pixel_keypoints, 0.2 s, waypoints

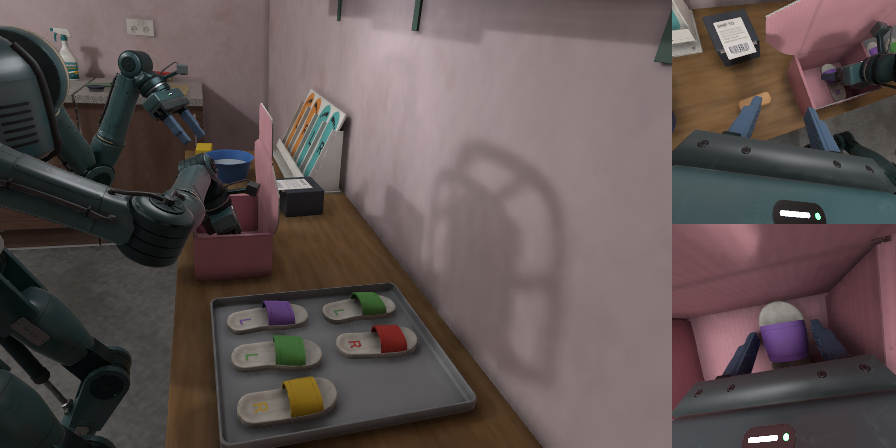R -204 60 1016, 33 79 51, 31 42 -85, 72. L -354 -217 1131, 59 79 19, -22 38 -90, 60. Base. Camera 517, 8 -91 -41

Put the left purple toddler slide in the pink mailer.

R381435474403491477409518475 L325307500 B500500500
